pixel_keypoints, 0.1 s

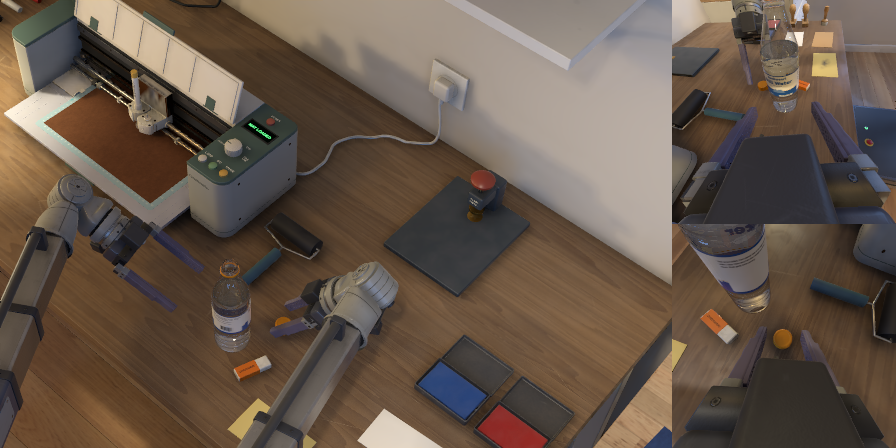R -89 164 1948, -62 27 73, 39 -70 60, 50. L -259 104 1898, 76 62 16, -43 69 -58, 80. Camera 1643, 5 -63 -77

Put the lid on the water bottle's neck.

R489616502440664502457619502 L291524500332622500362559500
